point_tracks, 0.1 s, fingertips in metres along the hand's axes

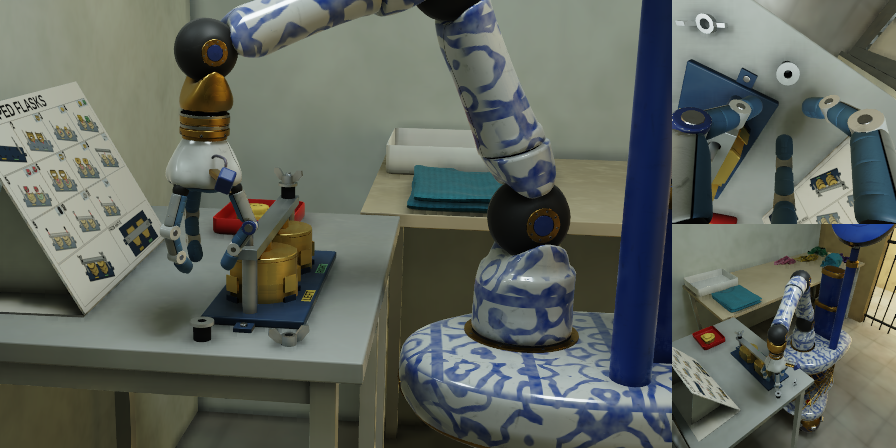R -165 40 1180, -5 97 25, -99 -8 10, 41, tips 0 -31 146, 24 14 147, -24 14 147. Base. Camera 420, 2 -97 -24
0: (203.1, 159.8, 1.150)
1: (225.6, 257.8, 1.177)
2: (176.9, 253.5, 1.183)
3 thumb: (0.000, -0.031, 0.146)
4 index: (0.024, 0.014, 0.147)
5 middle: (-0.024, 0.014, 0.147)
base: (0.000, 0.000, 0.000)

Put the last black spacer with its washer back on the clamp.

0: (203.1, 194.0, 1.143)
1: (224.1, 291.9, 1.170)
2: (177.5, 287.6, 1.176)
3 thumb: (0.000, -0.028, 0.146)
4 index: (0.022, 0.013, 0.146)
5 middle: (-0.022, 0.013, 0.146)
